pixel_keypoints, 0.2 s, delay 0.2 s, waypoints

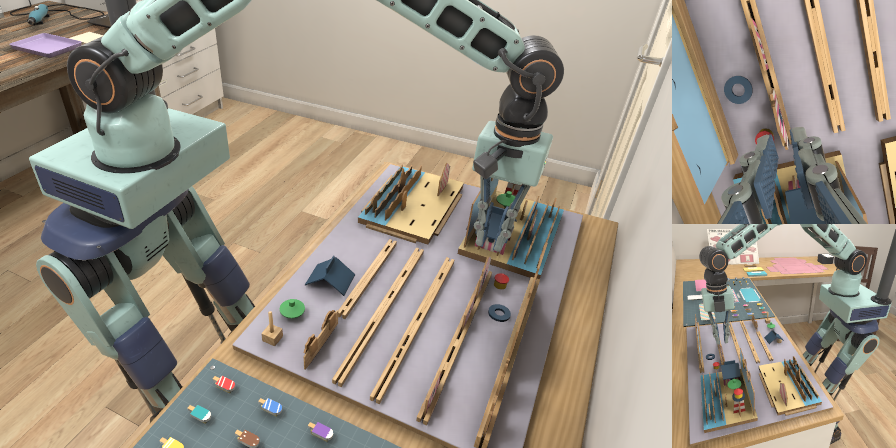R 254 17 864, -1 80 60, -89 -29 36, 16. Base. Camera 662, 1 -80 -60

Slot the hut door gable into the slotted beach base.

R664461526661554523640545523 B500500500
